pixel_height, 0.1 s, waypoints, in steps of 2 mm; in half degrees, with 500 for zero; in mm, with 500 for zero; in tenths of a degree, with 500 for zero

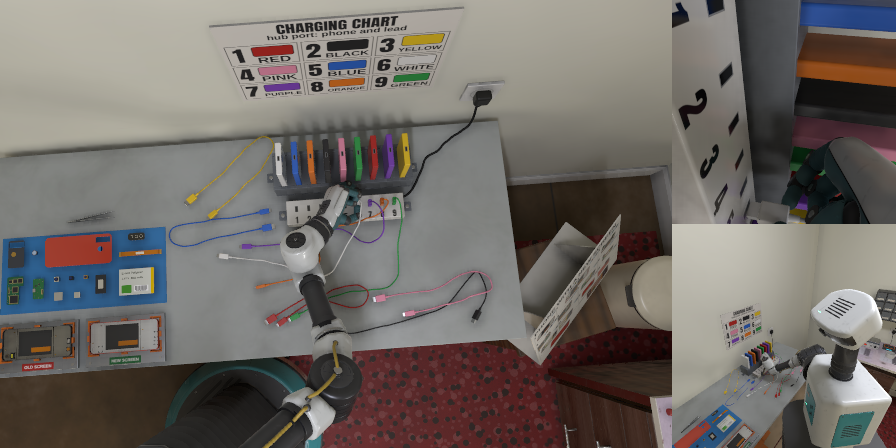R 50 1209 260, 82 56 14, -9 -12 99, 4, tips 19 33 106, 18 60 108, 6 45 62, -10 43 56, -22 42 51. Base. Camera 2091, -1 99 17, 100 1 0

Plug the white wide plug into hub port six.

R360201439500500500496t500505498i501495498m500500500r500500500l501499501 B500500500
